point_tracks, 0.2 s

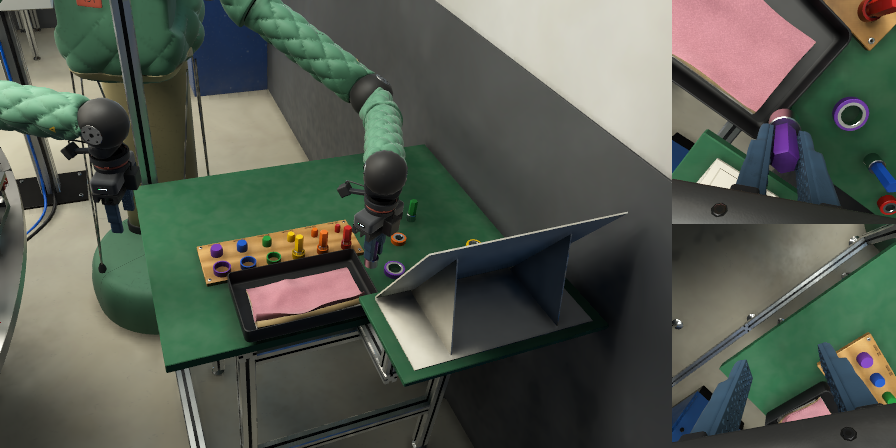R -421 -17 1154, -7 76 64, 5 -64 77, 59. L 82 60 1274, -7 77 64, 67 -44 60, 20. Base. Camera 1771, 7 -76 -64
0: (111.2, 164.3, 1.077)
1: (115.3, 227.6, 1.123)
2: (128.3, 202.3, 1.184)
10: (378.9, 207.2, 1.197)
11: (378.2, 246.1, 1.286)
12: (366.5, 254.6, 1.262)
base: (0.000, 0.000, 0.000)

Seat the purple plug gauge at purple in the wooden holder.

10: (353.4, 204.1, 1.199)
11: (352.8, 244.2, 1.285)
12: (343.5, 250.6, 1.266)
